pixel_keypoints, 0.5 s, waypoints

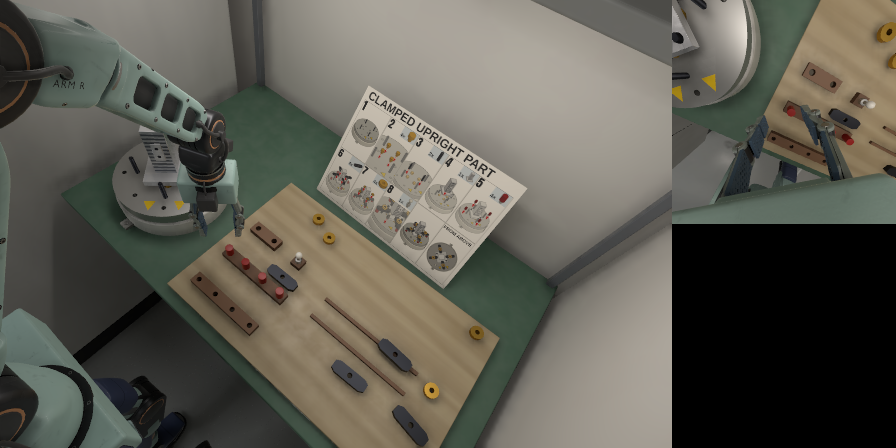R -246 6 809, -13 54 83, 99 1 14, 60. Base. Camera 821, 12 -54 -83

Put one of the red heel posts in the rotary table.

R386486561375531554411531553
